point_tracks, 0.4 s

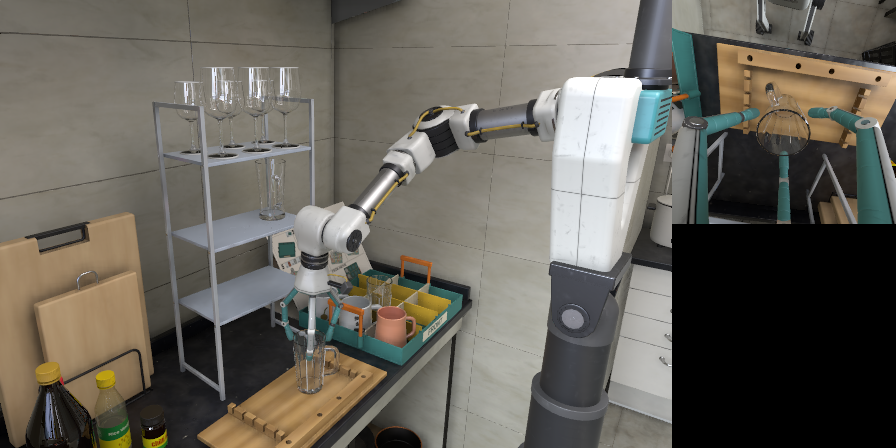R -61 275 1142, -7 93 37, -84 14 -52, 85, tips 0 -49 199, 42 24 199, -42 24 199. Base. Camera 746, 1 -95 -31
0: (311.3, 296.5, 1.098)
1: (327.9, 336.0, 1.169)
2: (288.4, 348.0, 1.115)
3: (0.000, -0.049, 0.199)
4: (0.042, 0.024, 0.199)
5: (-0.042, 0.024, 0.199)
base: (0.000, 0.000, 0.000)

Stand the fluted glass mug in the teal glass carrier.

0: (311.4, 296.4, 1.098)
1: (326.0, 336.5, 1.166)
2: (290.7, 347.2, 1.118)
3: (0.000, -0.042, 0.199)
4: (0.037, 0.021, 0.199)
5: (-0.037, 0.021, 0.199)
